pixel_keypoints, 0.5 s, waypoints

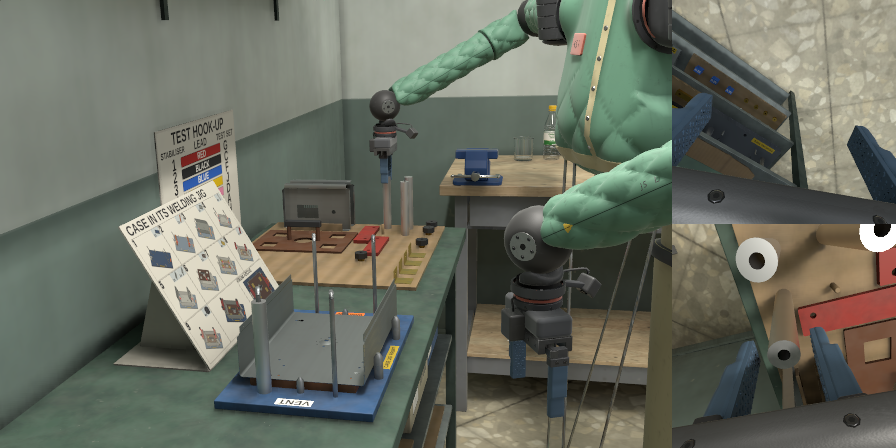R 147 -135 2246, 4 97 24, -26 24 -93, 42. L 272 222 1049, 4 97 24, 18 23 -96, 110. Base. Camera 583, -4 -97 -24

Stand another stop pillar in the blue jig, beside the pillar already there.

R548382503551441503547446503 L699617500718774500678712500 B500500500
